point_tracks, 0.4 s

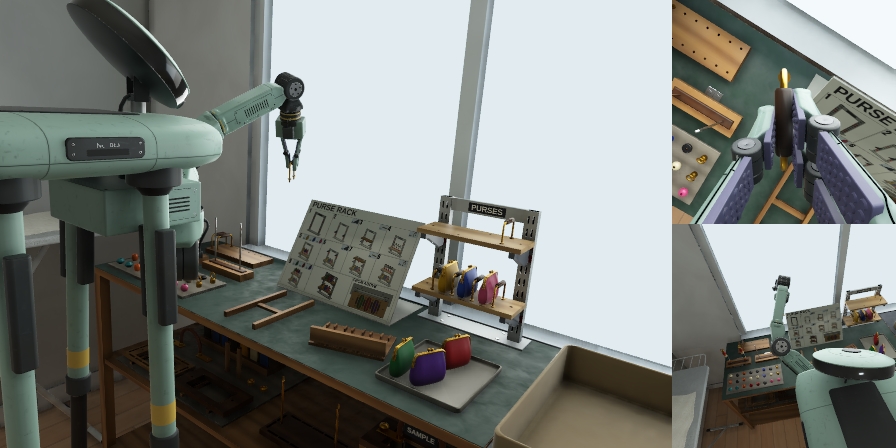R -139 -193 1621, -2 84 55, 99 9 -10, 10. Base. Camera 1354, 6 -97 -23
0: (289.8, 126.0, 1.555)
1: (286.4, 161.4, 1.622)
2: (295.7, 162.1, 1.619)
base: (0.000, 0.000, 0.000)

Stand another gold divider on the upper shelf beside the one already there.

0: (289.7, 125.9, 1.555)
1: (287.9, 161.5, 1.622)
2: (294.1, 161.9, 1.619)
base: (0.005, -0.031, -0.230)
